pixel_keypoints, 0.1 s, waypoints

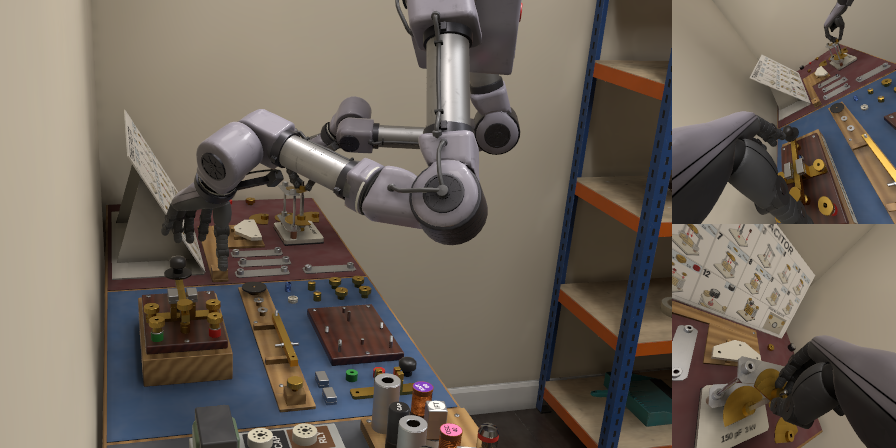R -78 -95 1970, -9 85 51, -90 -29 32, 11, tips 15 32 124, 21 59 124, 5 58 123, -12 43 56, -28 40 50. L -206 41 1349, -8 92 38, 50 37 -79, 96, tips 15 12 123, 26 -105 124, 5 -106 125, -16 -106 122, -40 -102 103. Base. Camera 721, 5 -94 -34

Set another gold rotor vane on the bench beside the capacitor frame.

R469373500470443501463440500t505520493i499491497m500493498r500500500l500500500 L374432500387557500360517499 B500500500
